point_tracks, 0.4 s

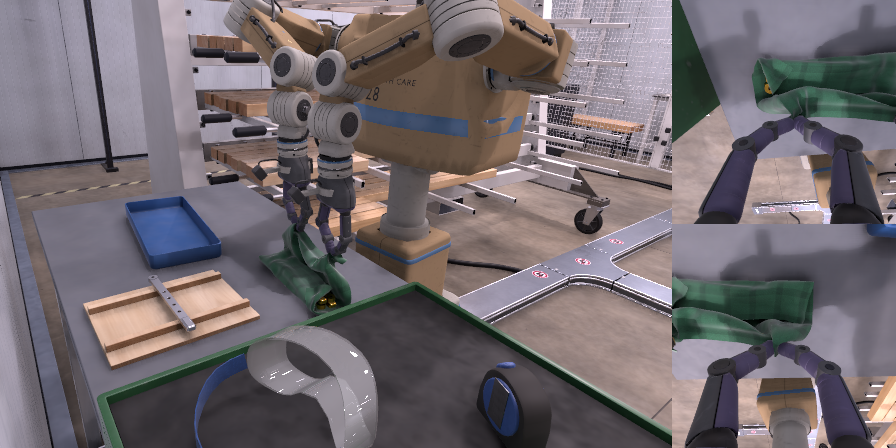R -82 -3 963, 2 91 41, -53 -34 78, 0, tips 0 -16 144, 0 0 143. L 0 49 842, 1 91 41, -54 -34 77, 0, tips 0 19 145, 0 4 143. Base. Camera 459, 5 -93 -37
0: (292.7, 166.5, 0.914)
1: (297.9, 223.4, 0.955)
2: (293.5, 220.2, 0.971)
3: (0.000, -0.016, 0.144)
4: (0.000, 0.000, 0.143)
10: (334.4, 188.0, 0.793)
11: (332.3, 248.0, 0.850)
12: (338.1, 252.2, 0.834)
13: (0.000, 0.019, 0.145)
14: (0.000, 0.004, 0.143)
base: (0.000, 0.000, 0.000)

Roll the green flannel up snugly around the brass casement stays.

0: (280.3, 164.8, 0.898)
1: (287.9, 222.2, 0.941)
2: (283.5, 219.0, 0.957)
3: (0.000, 0.004, 0.135)
4: (0.000, -0.025, 0.126)
10: (320.8, 186.6, 0.776)
11: (321.4, 247.2, 0.835)
12: (327.2, 251.5, 0.820)
13: (0.000, -0.003, 0.134)
14: (0.000, 0.030, 0.123)
